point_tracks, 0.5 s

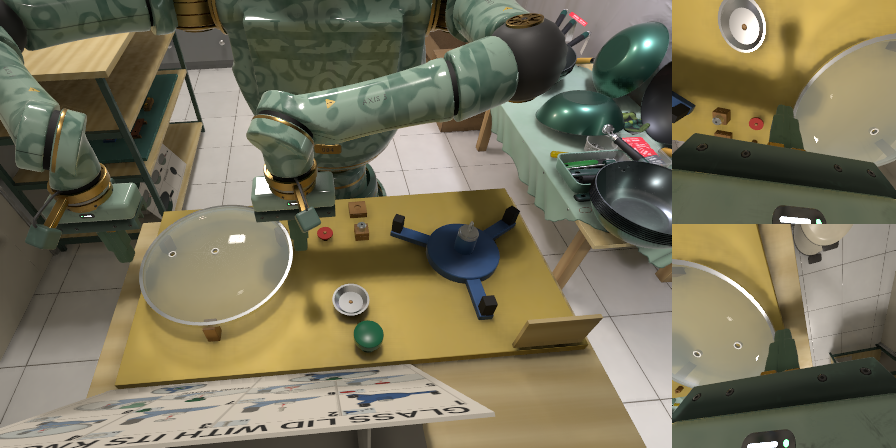R -324 44 626, 2 68 73, -100 7 -3, 0. L -56 27 640, 3 68 73, -100 8 -4, 0. Base. Camera 573, -2 -68 -74
0: (87.5, 194.8, 0.538)
1: (130.6, 251.5, 0.626)
2: (117.4, 252.4, 0.625)
10: (291.6, 182.9, 0.552)
11: (293.2, 240.9, 0.640)
12: (305.9, 239.9, 0.640)
base: (0.000, 0.000, 0.000)

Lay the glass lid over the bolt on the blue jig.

0: (100.3, 209.2, 0.559)
1: (140.4, 262.1, 0.647)
2: (127.3, 263.0, 0.647)
10: (289.0, 195.8, 0.568)
11: (290.8, 250.7, 0.655)
12: (303.3, 249.7, 0.656)
